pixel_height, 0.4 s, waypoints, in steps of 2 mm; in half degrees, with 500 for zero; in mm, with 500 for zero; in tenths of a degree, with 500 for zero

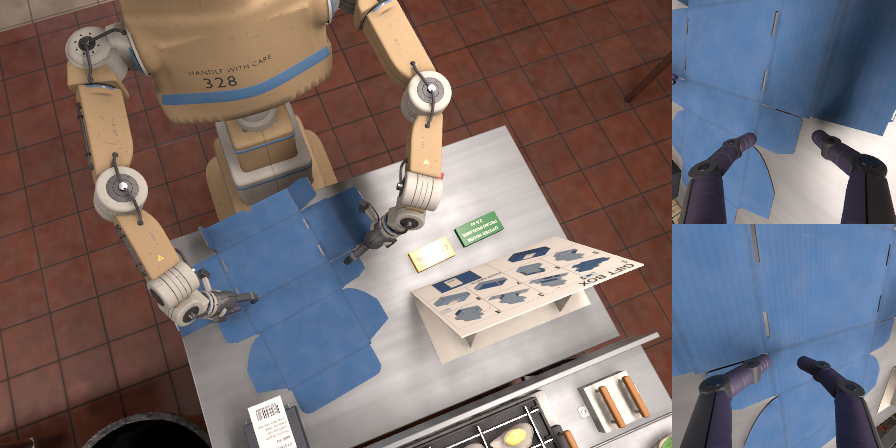R -209 1224 201, 40 91 15, 85 -42 32, 30, tips 0 -23 146, 0 23 146. L 73 1213 332, -43 89 -15, 63 42 65, 64, tips 0 40 146, 0 -40 147. Base. Camera 2081, 1 95 32, 100 -1 0

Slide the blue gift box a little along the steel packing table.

R243304429500500500500t500501499i500500500 L322252440520453515501t500500500i500500500 B500500500
